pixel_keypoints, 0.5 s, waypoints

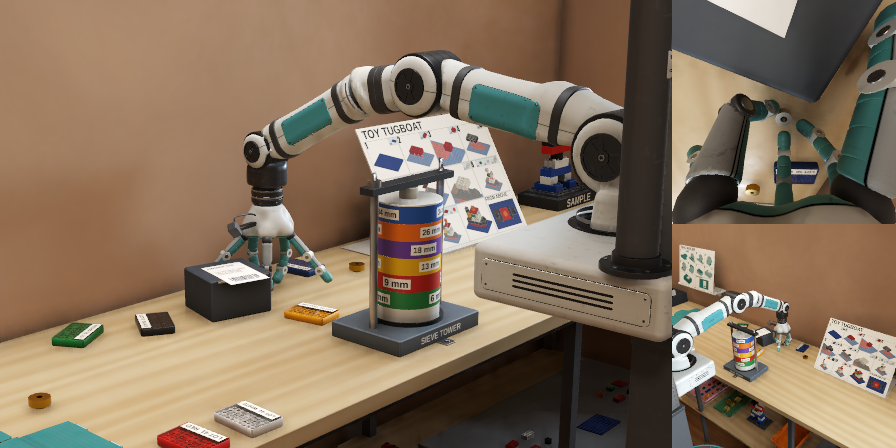R -129 105 2116, 0 97 24, -3 -24 97, 33, tips 0 -23 147, 112 -37 129, 14 20 147, -15 21 147, -112 -37 130. Base. Camera 646, 0 -97 -25

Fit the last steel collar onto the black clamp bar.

R431495501431588507432583494t500512499i500501500m493491499r505493500l500500500 B500500500
